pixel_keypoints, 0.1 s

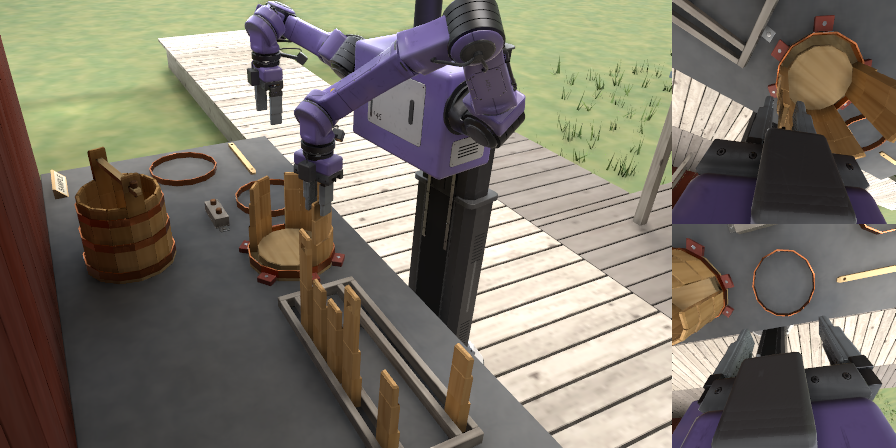R -170 -282 1489, -2 85 52, -43 -48 76, 94. L -38 -39 1264, -1 85 53, -78 -33 52, 30. Base. Camera 1595, 1 -85 -52

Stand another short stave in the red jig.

R430262500 L481391497 B500500500
